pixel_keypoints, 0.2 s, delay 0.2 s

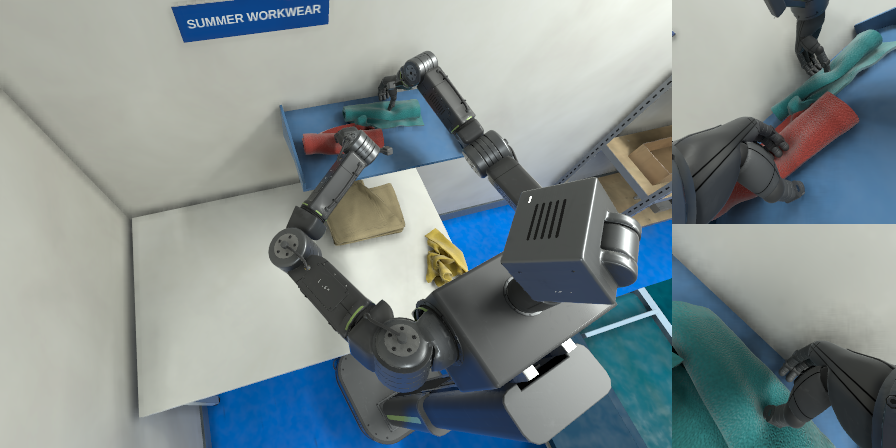R 161 -392 1124, -10 56 82, -39 -78 49, 41, tips 13 12 104, 17 65 105, 3 66 105, -10 67 102, -23 68 92. L 45 -220 1028, -4 29 96, 21 94 -28, 42, tips 12 -13 105, 18 -67 105, 4 -67 106, -10 -67 102, -23 -68 92. Base. Camera 1214, 6 -47 -88

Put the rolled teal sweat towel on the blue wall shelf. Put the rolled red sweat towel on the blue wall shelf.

R558269498553327502546314495t500506500i500493500m500491500r500491500l500493500 L517350504515394506512374502t500491500i500509501m500509500r500508500l500507500 B500500500
